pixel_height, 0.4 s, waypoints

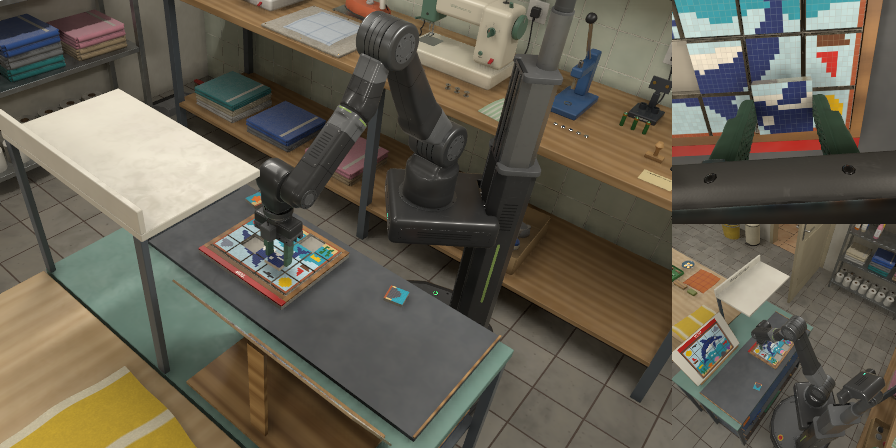R -76 1002 1097, 1 100 0, 79 -1 -61, 47. Base. Camera 1081, 4 63 77, 100 -6 0

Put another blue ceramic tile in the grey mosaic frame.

R257235069501504501490 B501500500
